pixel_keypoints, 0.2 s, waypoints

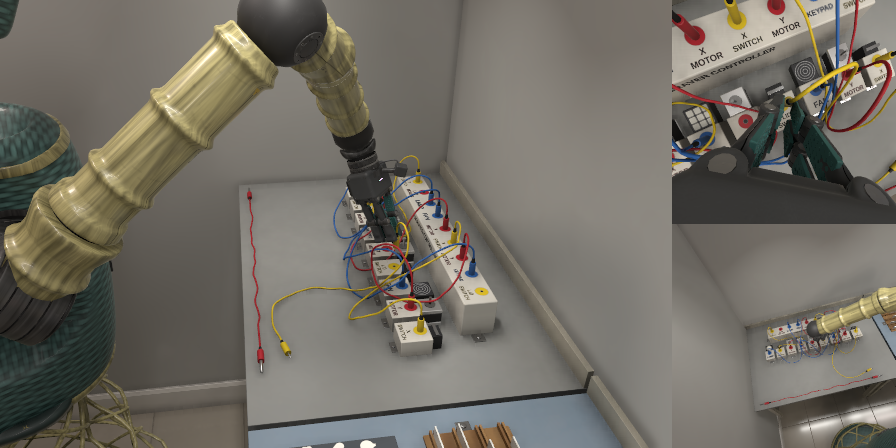R 108 17 1339, 33 90 29, -52 43 -74, 11. Base. Camera 810, 1 -86 -51

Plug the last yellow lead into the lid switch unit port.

R532439506551513502547519508 B500500500
